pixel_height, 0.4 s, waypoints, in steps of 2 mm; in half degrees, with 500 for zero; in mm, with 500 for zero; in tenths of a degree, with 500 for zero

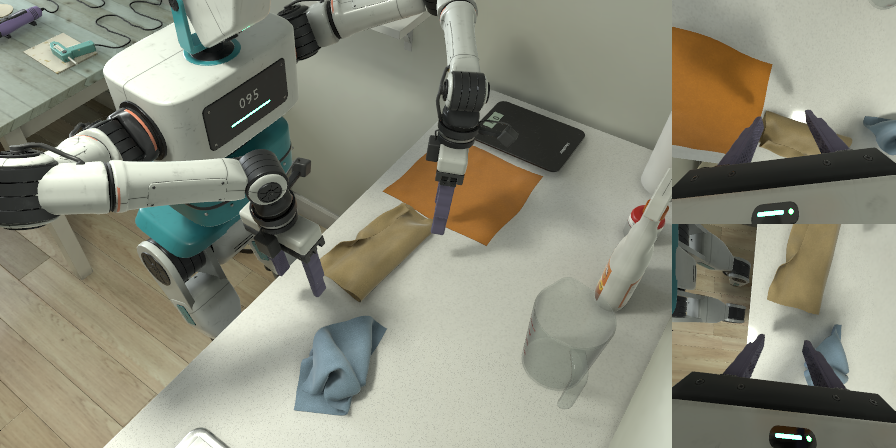R -84 839 647, 13 99 8, 79 -6 -61, 71. L 175 849 803, -7 99 -10, -20 -12 -97, 79. Base. Camera 1837, -2 74 68, 100 3 0

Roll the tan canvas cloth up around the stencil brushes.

R296282500500500500513 L436221492499528497503 B500500500
